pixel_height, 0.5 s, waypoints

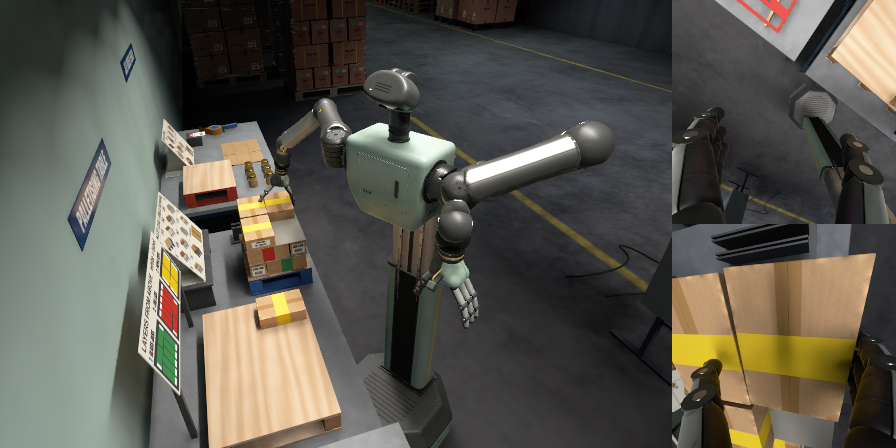R -326 1046 1818, -22 97 -7, 93 23 28, 126, tips 0 -81 142, 23 80 143, 0 80 143, -23 80 144. L 243 753 775, 0 100 0, -73 0 68, 126, tips 0 76 145, 23 -74 147, 0 -74 147, -23 -74 147. Base. Camera 1364, -2 55 84, 100 3 0

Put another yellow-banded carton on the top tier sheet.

R277194348500498500500t500500500i500497501m500500500r500500500 L442302611500500500500 B500500500
